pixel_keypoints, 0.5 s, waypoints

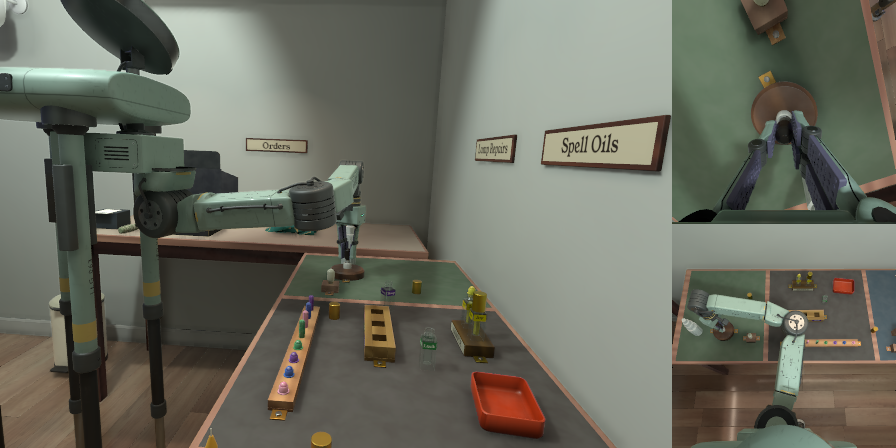R 37 88 1247, -3 98 18, -87 -12 48, 18. Base. Camera 372, 4 -98 -17

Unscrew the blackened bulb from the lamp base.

R513482499518543491505538507 B500500500
